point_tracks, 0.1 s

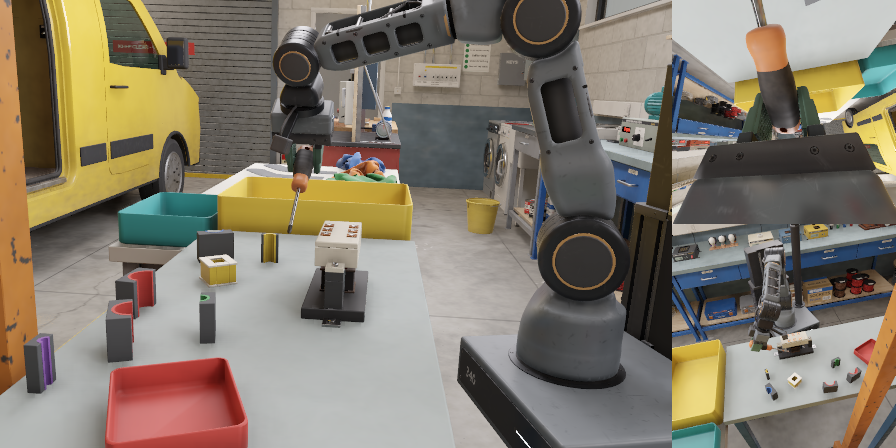R -53 -106 1009, 1 76 65, -100 -6 8, 33. Base. Camera 298, 4 -97 -22
0: (301.0, 96.5, 0.931)
1: (319.4, 161.0, 1.007)
2: (288.6, 159.5, 1.011)
base: (0.000, 0.000, 0.000)

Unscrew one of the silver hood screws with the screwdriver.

0: (308.3, 89.7, 0.938)
1: (317.6, 146.3, 1.029)
2: (306.1, 145.8, 1.030)
